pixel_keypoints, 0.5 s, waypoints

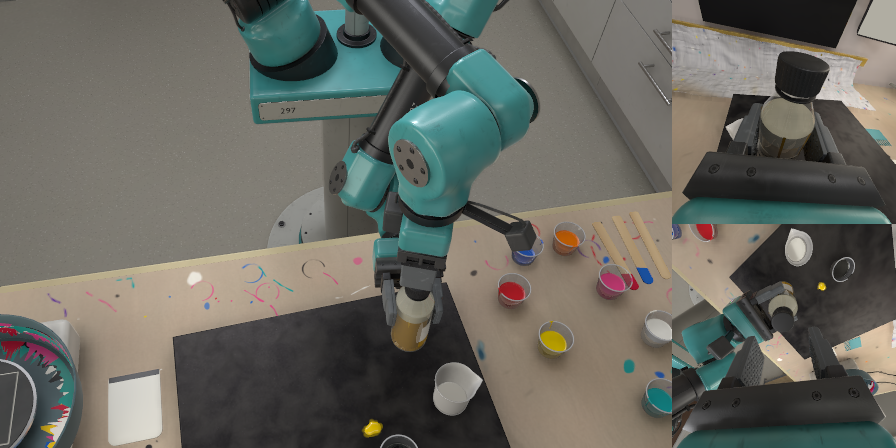R 102 39 768, 0 61 80, -21 78 -59, 57. L 105 118 867, 5 84 -54, -100 4 -3, 50. Camera 957, 0 -60 -80

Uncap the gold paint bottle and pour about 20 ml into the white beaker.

R595464519587520517579596517 L567516500554629500599627499
